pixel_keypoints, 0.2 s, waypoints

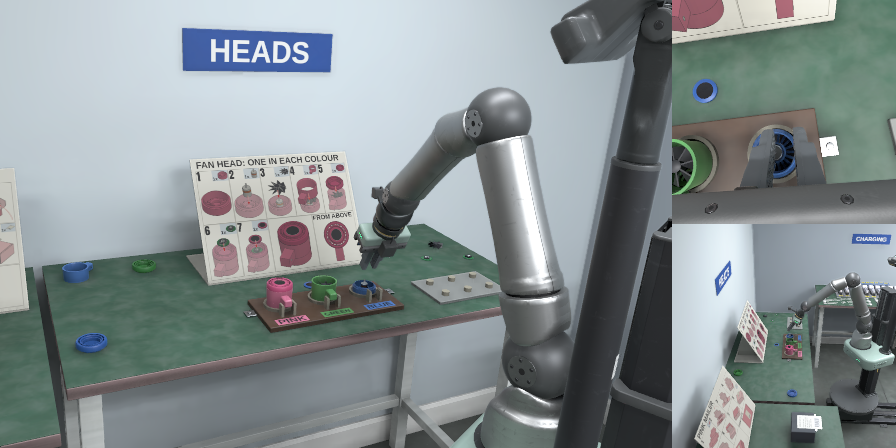R 76 89 1506, -26 65 71, 91 -8 41, 16. Base. Camera 644, 6 -94 -32

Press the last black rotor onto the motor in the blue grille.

R558488521528542515557538523 B500500500
